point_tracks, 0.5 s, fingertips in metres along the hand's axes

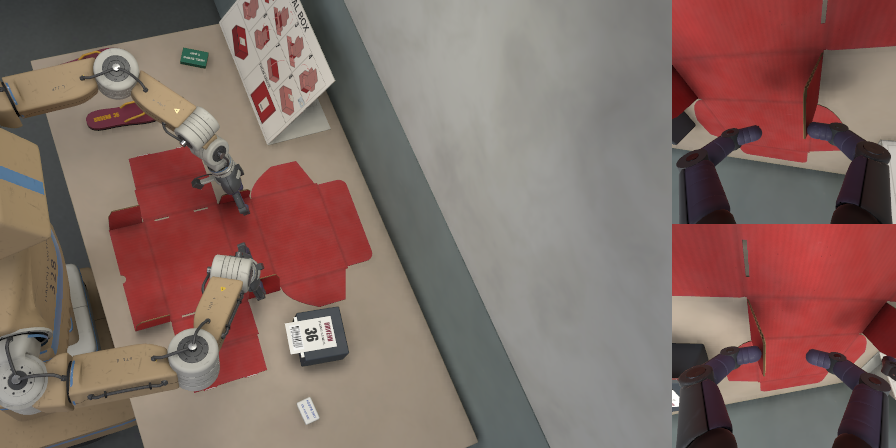R -197 116 1753, 6 5 100, -36 -93 7, 47, tips 0 -33 132, 0 31 131. L -232 -63 1817, 22 47 86, -29 -81 51, 48, tips 0 33 132, 0 -31 130. Base. Camera 1760, 19 -38 -91
0: (245.0, 271.1, 1.633)
1: (258.8, 283.4, 1.750)
2: (249.2, 257.5, 1.755)
3 thumb: (0.000, -0.033, 0.132)
4 index: (0.000, 0.031, 0.131)
10: (226.3, 173.2, 1.715)
11: (240.0, 187.7, 1.835)
12: (246.0, 208.9, 1.800)
13 thumb: (0.000, 0.033, 0.132)
14 index: (0.000, -0.031, 0.130)
base: (0.000, 0.000, 0.000)

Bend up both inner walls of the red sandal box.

0: (242.4, 302.8, 1.577)
1: (252.2, 319.7, 1.690)
2: (243.4, 292.7, 1.700)
3 thumb: (0.000, -0.032, 0.130)
10: (195.8, 145.2, 1.698)
11: (204.8, 159.8, 1.820)
12: (211.2, 181.3, 1.791)
13 thumb: (0.000, 0.032, 0.130)
14 index: (0.000, -0.032, 0.131)
